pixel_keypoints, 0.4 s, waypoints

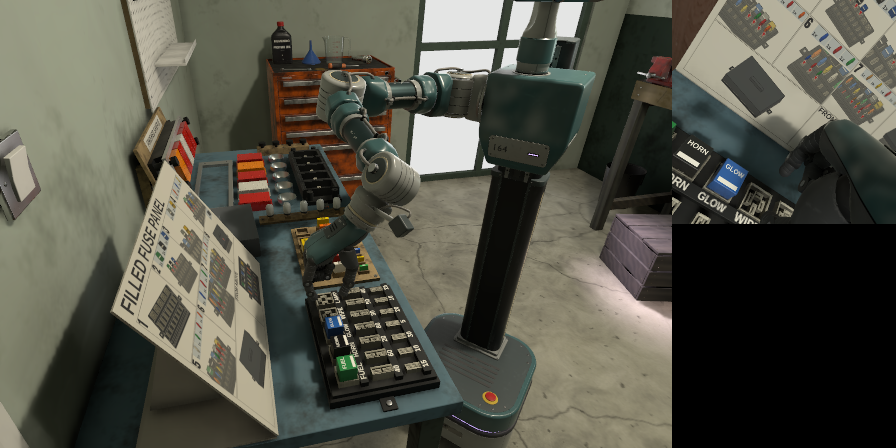R -12 118 723, -1 87 49, -97 11 -20, 22, tips 15 21 124, 15 73 126, 6 43 72, -10 40 64, -21 40 57. Camera 556, 0 -86 -51

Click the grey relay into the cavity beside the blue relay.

R475450679488527666465531666t500500500i500500500m500501502r500500502l500500501
